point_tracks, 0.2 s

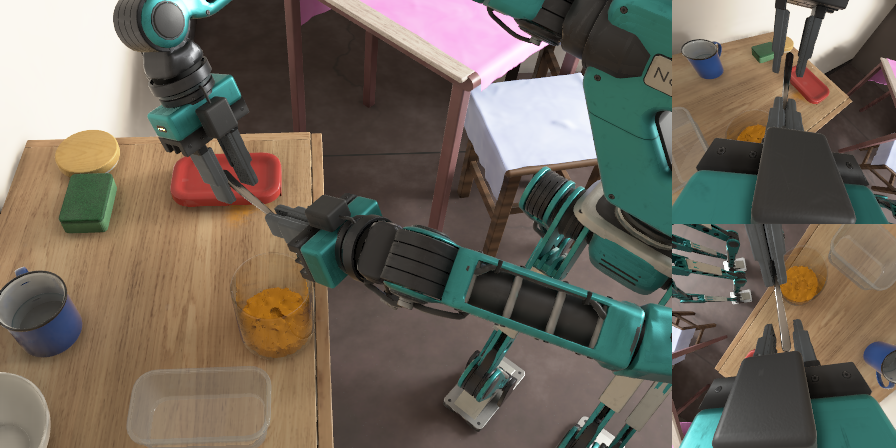R -122 -49 791, 33 77 54, -65 60 -46, 27. L -63 -3 766, -68 -20 70, 65 -59 47, 6. Camera 777, 0 -62 -78
0: (189.1, 95.1, 0.726)
1: (247.6, 171.4, 0.802)
2: (219.4, 193.7, 0.780)
10: (353.4, 243.0, 0.682)
11: (288.9, 214.0, 0.772)
12: (273.7, 227.0, 0.760)

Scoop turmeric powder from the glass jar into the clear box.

0: (189.2, 95.4, 0.726)
1: (240.1, 177.8, 0.796)
2: (227.4, 187.8, 0.786)
10: (353.8, 242.8, 0.681)
11: (287.5, 215.3, 0.770)
12: (275.6, 225.5, 0.761)
